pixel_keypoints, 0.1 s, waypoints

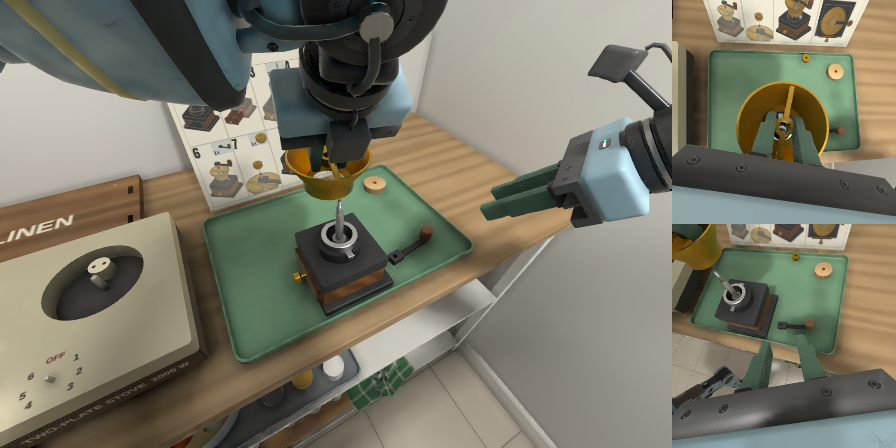R 202 -28 336, -51 23 83, 62 -57 54, 32. L -9 -80 332, -13 25 96, 97 -17 17, 21. Base. Head -2 46. Camera 419, 0 -69 -72

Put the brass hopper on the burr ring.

R799403499653483495667448503 L524308507508408498492413505 B500500500 E500499
